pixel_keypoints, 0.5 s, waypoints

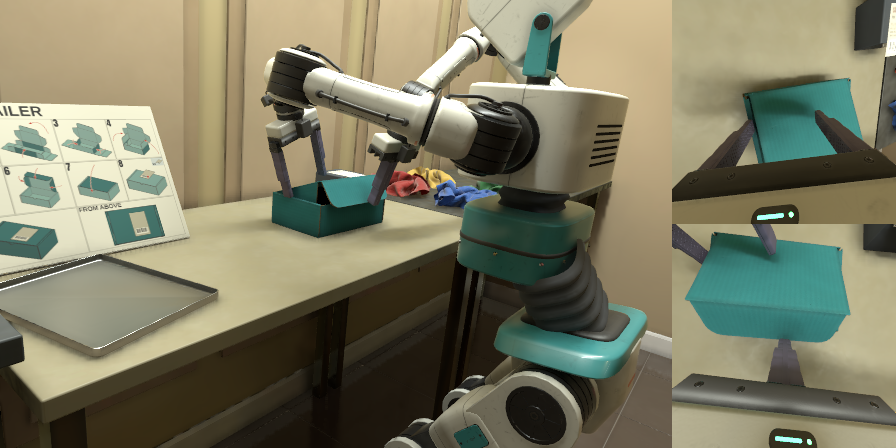R 93 -61 1208, -31 82 47, 70 -13 70, 0. L -76 -106 1225, 16 85 50, 63 -48 61, 113. Base. Camera 334, 8 -96 -26

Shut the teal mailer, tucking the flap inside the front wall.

R535375533523448518529446519 L457377503485425507450464502 B500500500
